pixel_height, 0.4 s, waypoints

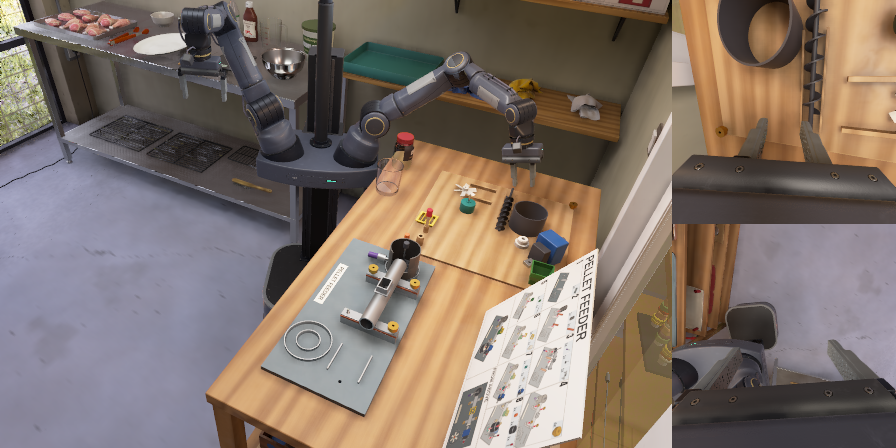R -373 661 1441, 0 100 0, -100 0 7, 110. L 629 827 1284, 24 94 -23, -81 33 48, 41. Base. Camera 910, 3 62 78, 100 -5 0

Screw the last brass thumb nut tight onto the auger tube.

R204095249 L543186072476439510500 B499500500
